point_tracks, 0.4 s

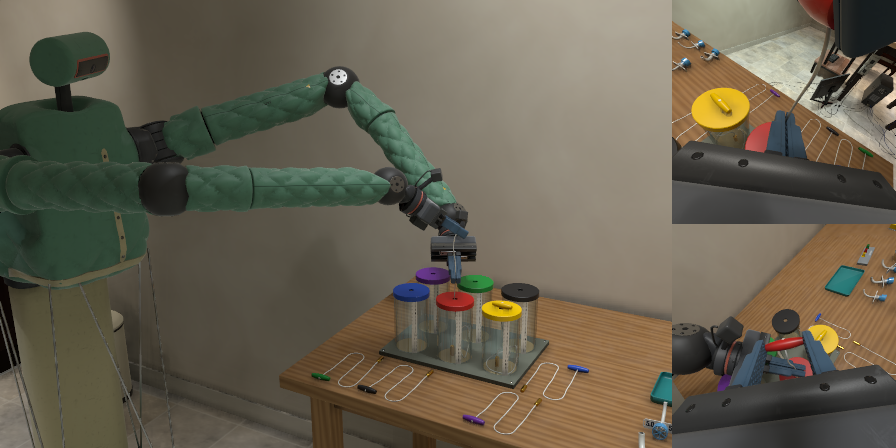R 290 13 1834, 81 48 33, 21 29 -93, 49. L 289 129 1862, -5 69 -72, -100 1 8, 1. Camera 922, -4 -95 -31
0: (417.6, 203.8, 1.794)
1: (451.8, 224.1, 1.866)
2: (462.1, 232.7, 1.802)
10: (451.7, 241.2, 1.948)
11: (450.3, 276.5, 1.863)
12: (459.0, 276.5, 1.861)

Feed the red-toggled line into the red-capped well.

0: (418.8, 217.4, 1.803)
1: (452.7, 238.5, 1.871)
2: (461.5, 246.5, 1.816)
10: (451.6, 254.3, 1.959)
11: (450.5, 290.0, 1.874)
12: (458.8, 290.0, 1.872)
